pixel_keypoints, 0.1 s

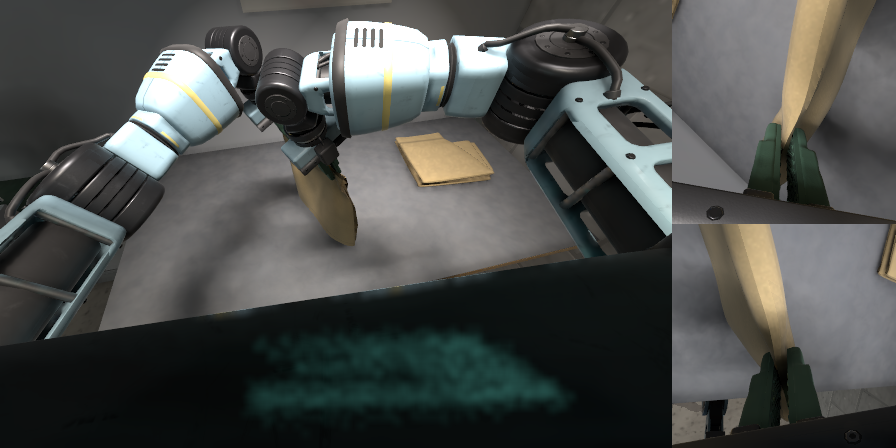R -7 -113 515, 31 35 88, 74 -67 1, 8. L -111 -226 599, 31 35 89, -74 67 0, 7. Base. Head -9 54. Camera 1421, 0 -58 -81

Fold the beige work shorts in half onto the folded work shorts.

R480358523497415524504404523 L425307504451365508456356508 B500500500 E500500
